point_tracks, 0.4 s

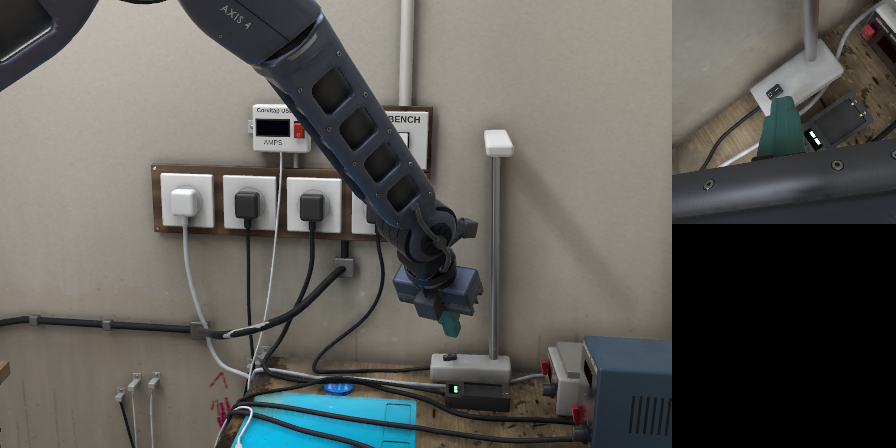R 170 151 1099, 31 68 66, 84 13 -52, 0. Camera 1263, 1 -97 -24
0: (433.0, 274.0, 1.020)
1: (444.6, 324.7, 1.105)
2: (457.2, 327.4, 1.094)

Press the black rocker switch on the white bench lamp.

0: (439.8, 287.5, 1.056)
1: (450.5, 335.5, 1.141)
2: (462.7, 338.3, 1.131)
